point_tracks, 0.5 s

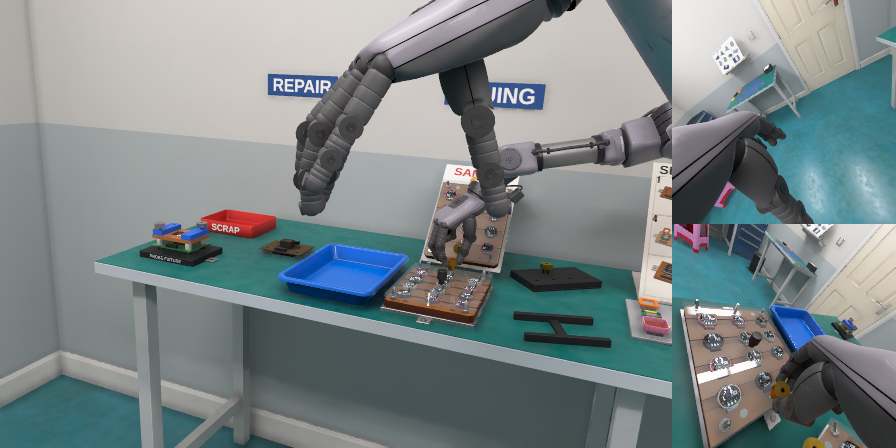R 245 74 1191, -2 97 25, -98 3 -20, 15, tips 13 33 124, 22 65 125, 5 62 124, -12 41 58, -27 38 54. L 46 -19 371, -4 97 25, 100 5 -6, 96, tips 15 12 123, 26 -105 124, 5 -106 125, -16 -106 122, -40 -102 103. Base. Camera 421, 4 -97 -25
0: (456.1, 202.4, 1.161)
1: (459.9, 257.9, 1.195)
2: (444.0, 258.7, 1.188)
3: (0.013, 0.033, 0.124)
4: (0.022, 0.065, 0.125)
5: (0.005, 0.062, 0.124)
6: (-0.012, 0.041, 0.058)
7: (-0.027, 0.038, 0.054)
10: (419.0, -1.9, 0.341)
11: (495.4, 198.3, 0.368)
12: (317.3, 189.6, 0.374)
13: (0.015, 0.012, 0.123)
14: (0.026, -0.105, 0.124)
15: (0.005, -0.106, 0.125)
16: (-0.016, -0.106, 0.122)
17: (-0.040, -0.102, 0.103)
base: (0.000, 0.000, 0.000)

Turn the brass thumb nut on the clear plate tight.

0: (456.0, 202.8, 1.159)
1: (455.3, 259.9, 1.182)
2: (446.7, 257.6, 1.196)
3: (0.021, 0.066, 0.108)
4: (0.021, 0.049, 0.119)
5: (0.005, 0.047, 0.117)
6: (-0.011, 0.041, 0.057)
7: (-0.027, 0.040, 0.051)
10: (419.2, -2.3, 0.340)
11: (495.6, 198.2, 0.368)
12: (317.2, 189.5, 0.374)
